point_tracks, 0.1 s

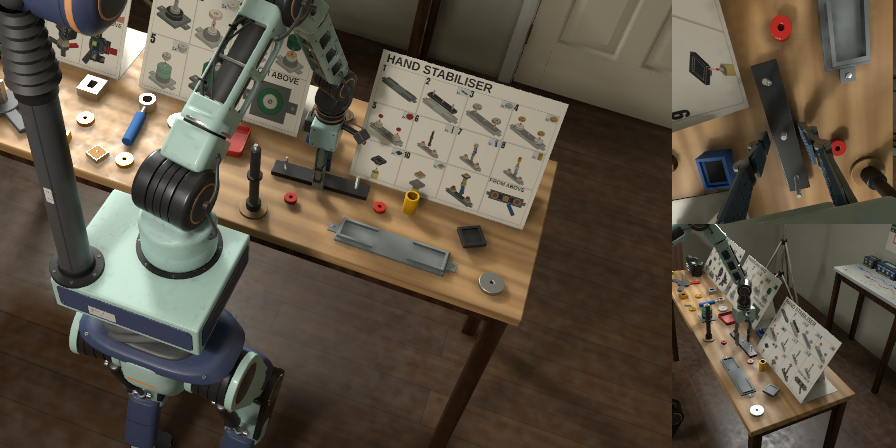R -32 -118 1888, -11 62 77, -26 73 -63, 51. Base. Camera 1425, 11 -62 -77
0: (326.3, 134.5, 1.795)
1: (325.2, 160.8, 1.910)
2: (316.7, 182.4, 1.865)
base: (0.000, 0.000, 0.000)

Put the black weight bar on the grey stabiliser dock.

0: (325.9, 137.3, 1.801)
1: (324.7, 163.5, 1.916)
2: (316.5, 184.6, 1.873)
